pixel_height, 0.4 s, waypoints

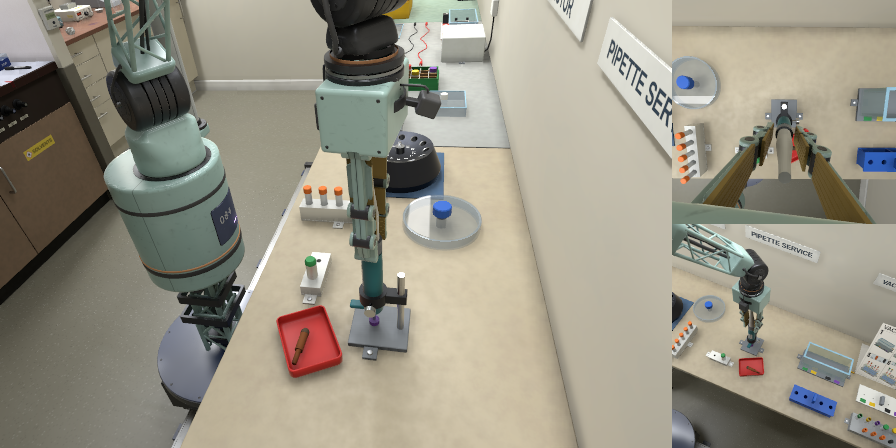R 19 411 503, 0 100 0, -32 0 -95, 41. Base. Camera 622, -5 61 79, 100 8 0

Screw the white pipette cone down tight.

R370234211500423500500 B500500500
